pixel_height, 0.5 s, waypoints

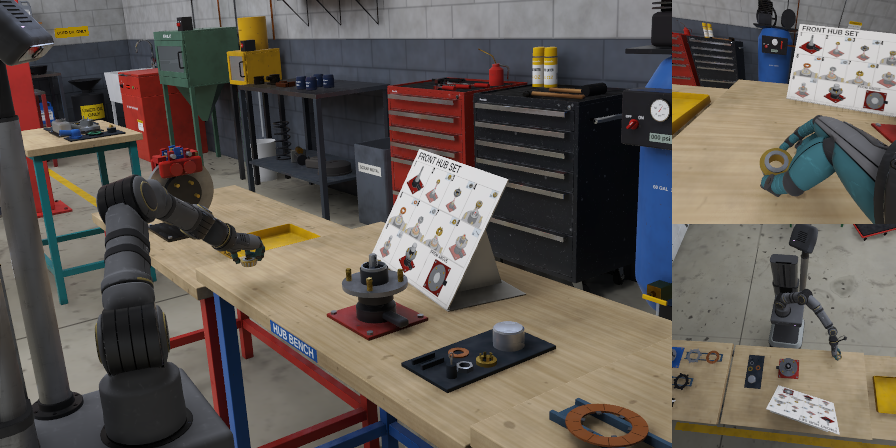R -251 573 1732, -9 79 61, 99 -1 16, 25, tips 12 13 105, 13 63 105, 5 37 53. Base. Camera 639, -2 28 96, 100 7 0

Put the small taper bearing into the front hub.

R300235151499536500485t500511498i501488498m500500500 B500500500
